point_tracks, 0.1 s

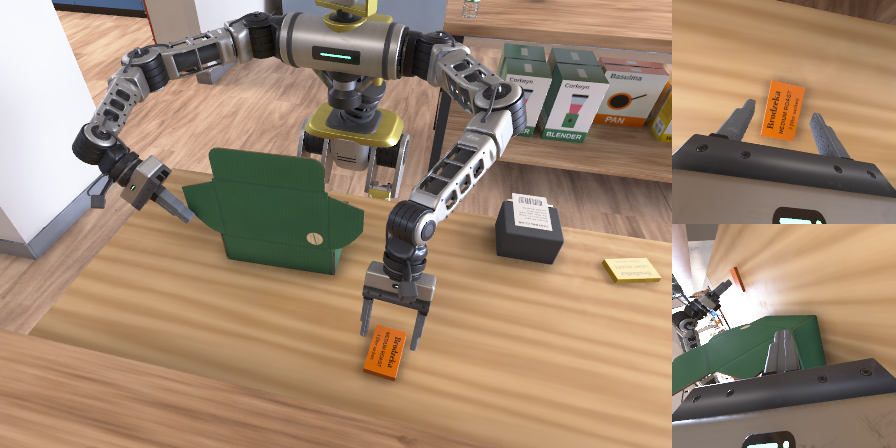R -298 -17 855, 72 63 27, -62 42 67, 0. L 91 193 746, -13 93 34, -95 -22 23, 77. Base. Camera 711, 0 -73 -68
0: (134.0, 174.5, 0.823)
1: (187.2, 212.3, 0.849)
2: (183.4, 216.6, 0.862)
10: (399.9, 272.5, 0.705)
11: (360.5, 326.3, 0.757)
12: (415.0, 341.8, 0.735)
base: (0.000, 0.000, 0.000)

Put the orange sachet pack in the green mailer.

10: (398.7, 276.2, 0.711)
11: (359.7, 329.3, 0.764)
12: (413.7, 344.8, 0.741)
